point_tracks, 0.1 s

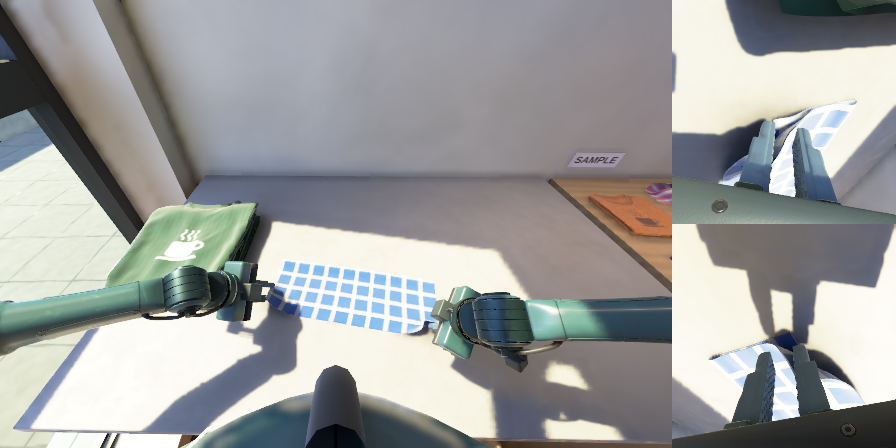R 214 204 540, -4 36 93, -50 80 -33, 18. L -159 156 597, 38 25 89, 8 -97 23, 17. Base. Head 0 41. Camera 1340, 0 -75 -66
0: (466.2, 319.6, 0.429)
1: (439.9, 311.9, 0.547)
2: (433.4, 328.6, 0.534)
10: (227.9, 289.5, 0.490)
11: (267.9, 282.1, 0.601)
12: (265.7, 298.6, 0.592)
base: (0.000, 0.000, 0.000)
head: (-0.001, 0.722)

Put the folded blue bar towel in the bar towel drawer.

0: (467.1, 319.6, 0.427)
1: (440.6, 312.4, 0.545)
2: (434.2, 329.1, 0.533)
10: (226.9, 290.3, 0.487)
11: (267.2, 282.7, 0.599)
12: (265.0, 299.3, 0.590)
head: (-0.001, 0.723)
